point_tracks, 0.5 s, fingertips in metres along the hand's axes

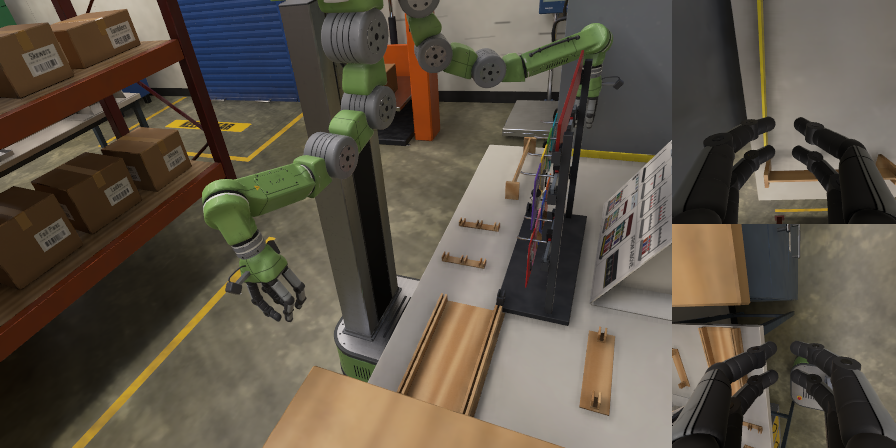R -99 172 957, 39 82 42, -80 7 60, 14, tips 18 -15 147, 18 15 147, -18 15 146, -18 -15 146. L 787 -327 1504, 17 81 57, -50 56 -66, 20, tips 19 18 147, 18 -18 147, -18 -18 146, -18 18 147. Base. Camera 863, -17 -81 -56
0: (258.6, 261.3, 0.907)
1: (292.1, 308.2, 0.947)
2: (279.8, 307.6, 0.967)
3 thumb: (0.018, -0.015, 0.147)
4 index: (0.018, 0.015, 0.147)
5 middle: (-0.018, 0.015, 0.146)
6 ring: (-0.018, -0.015, 0.146)
10: (587.9, 83.4, 1.437)
11: (581.8, 122.8, 1.491)
12: (583.8, 117.6, 1.518)
13 thumb: (0.019, 0.018, 0.147)
14 index: (0.018, -0.018, 0.147)
15 middle: (-0.018, -0.018, 0.146)
16 ring: (-0.018, 0.018, 0.147)
base: (0.000, 0.000, 0.000)

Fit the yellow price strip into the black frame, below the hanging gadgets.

0: (259.1, 260.6, 0.907)
1: (292.6, 307.6, 0.947)
2: (280.2, 307.0, 0.967)
3 thumb: (0.018, -0.015, 0.146)
5 middle: (-0.018, 0.014, 0.146)
6 ring: (-0.018, -0.015, 0.147)
10: (589.2, 94.0, 1.494)
11: (583.3, 131.6, 1.548)
12: (585.2, 126.3, 1.575)
13 thumb: (0.019, 0.019, 0.147)
15 middle: (-0.018, -0.018, 0.147)
